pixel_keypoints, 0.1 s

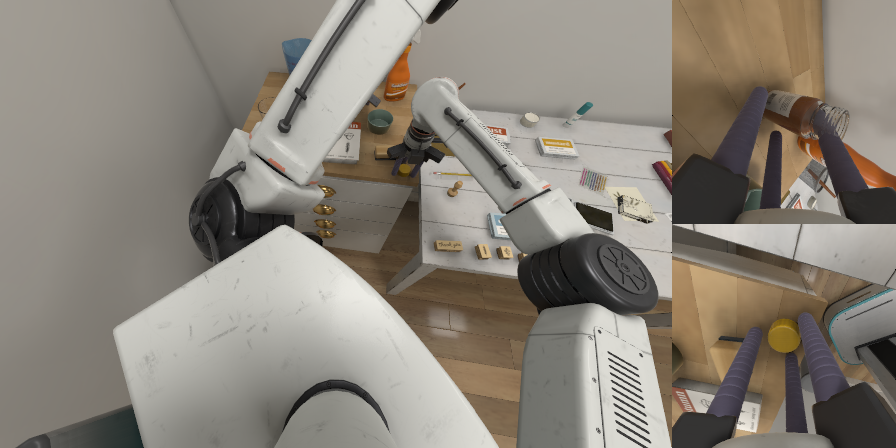R 212 -172 698, 2 35 94, 79 57 -22, 51. L 85 -465 816, 10 -32 94, 10 -94 -33, 57. Camera 569, 0 -44 -90

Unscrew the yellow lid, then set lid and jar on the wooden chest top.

R579376496 L522296498
